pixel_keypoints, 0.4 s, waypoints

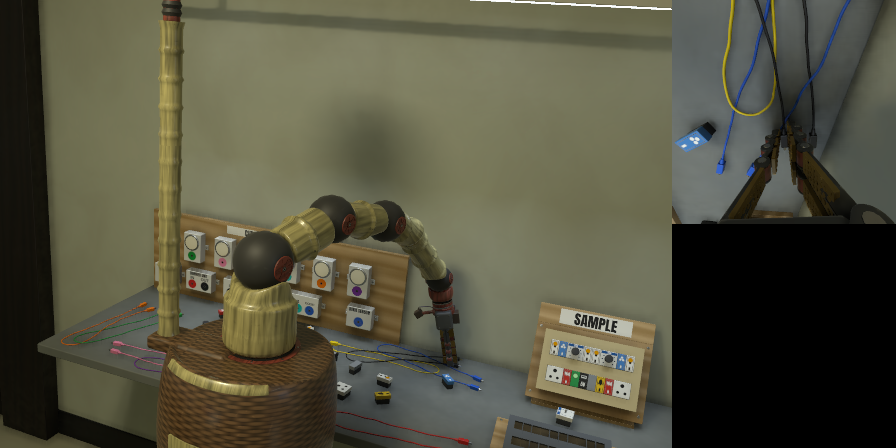R 367 436 2033, 16 96 22, 18 -25 95, 11. Base. Camera 968, 8 -96 -27

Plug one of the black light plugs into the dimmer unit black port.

R607636497612689500612686495 B500500500
